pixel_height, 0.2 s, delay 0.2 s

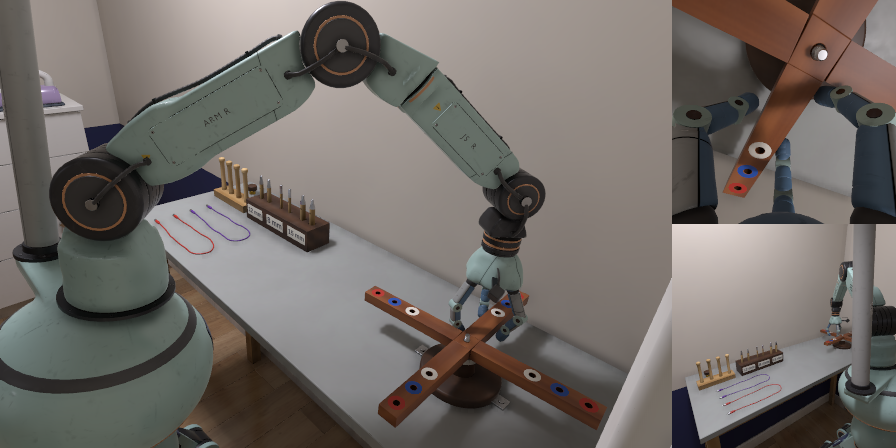R 280 498 618, -2 100 -5, -67 2 74, 63, tips 0 -36 146, 39 19 147, -35 18 147. Base. Camera 575, 1 44 90, 100 -3 0

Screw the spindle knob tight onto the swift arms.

R484320078500500500494t500500500i494500499m502500499 B500500500
